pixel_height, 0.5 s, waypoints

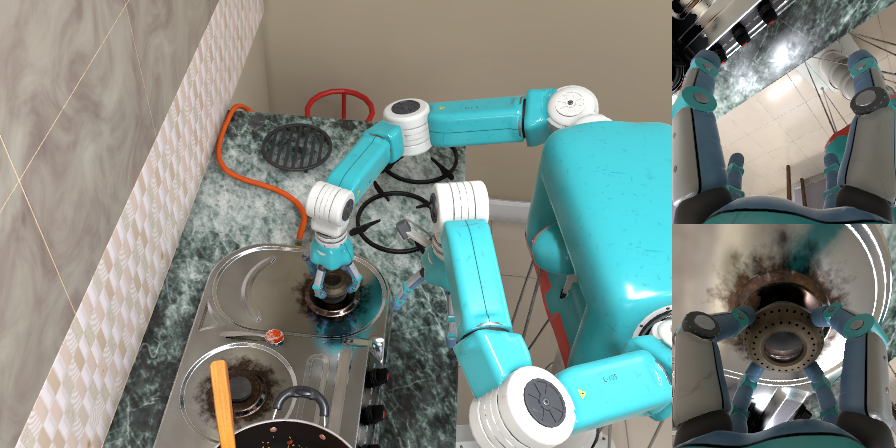R -16 1181 960, 1 100 0, 86 -1 -51, 66, tips 0 -41 123, 39 0 123, 0 38 123, -37 0 123. L 161 959 734, 0 100 0, -6 0 100, 126, tips 0 73 123, 73 0 123, 0 -73 123, -73 0 123. Base. Camera 1299, -1 73 69, 100 1 0

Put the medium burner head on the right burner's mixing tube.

R332286097500500500485t500516496i474502492m504476493r522502494 L443301340
